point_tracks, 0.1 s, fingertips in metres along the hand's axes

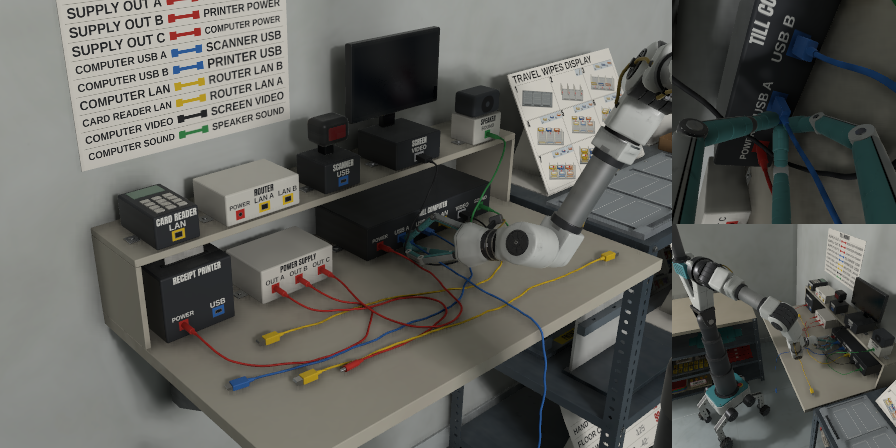R 153 42 1667, -66 2 75, 9 99 6, 2, tips 0 -12 201, 3 4 199, -5 -1 198. Base. Camera 1621, -1 -91 -42
0: (454.5, 243.8, 1.577)
1: (409.2, 238.4, 1.667)
2: (410.1, 248.9, 1.668)
3 thumb: (0.000, -0.012, 0.201)
4 index: (0.003, 0.004, 0.199)
5 middle: (-0.005, -0.001, 0.198)
base: (0.000, 0.000, 0.000)

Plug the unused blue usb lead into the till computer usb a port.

0: (454.2, 241.7, 1.582)
1: (409.1, 235.2, 1.672)
2: (410.1, 246.8, 1.674)
3 thumb: (0.000, -0.004, 0.198)
4 index: (0.000, -0.019, 0.194)
5 middle: (-0.002, 0.001, 0.198)
